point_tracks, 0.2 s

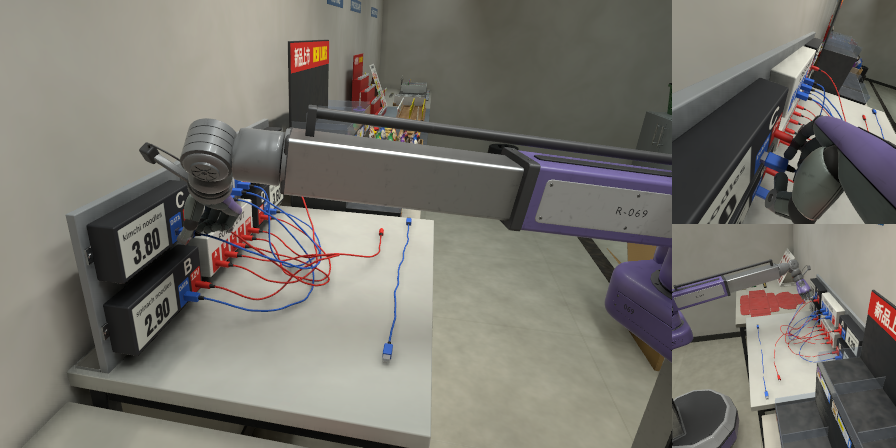R -248 24 784, -43 82 37, 19 -31 93, 5, tips 18 31 104, 18 65 105, 6 36 87, -9 32 78, -19 32 70. Base. Camera 1354, 2 -92 -39
0: (215.3, 177.4, 0.740)
1: (188.4, 239.5, 0.773)
2: (195.3, 234.6, 0.796)
3: (0.018, 0.031, 0.104)
4: (0.018, 0.065, 0.105)
5: (0.006, 0.036, 0.087)
6: (-0.009, 0.032, 0.078)
7: (-0.019, 0.032, 0.070)
base: (0.000, 0.000, 0.000)

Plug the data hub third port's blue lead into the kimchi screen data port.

0: (221.0, 178.9, 0.741)
1: (194.4, 240.6, 0.775)
2: (200.3, 236.3, 0.795)
3: (0.018, 0.034, 0.104)
4: (0.018, 0.061, 0.104)
6: (-0.009, 0.031, 0.077)
7: (-0.018, 0.032, 0.071)
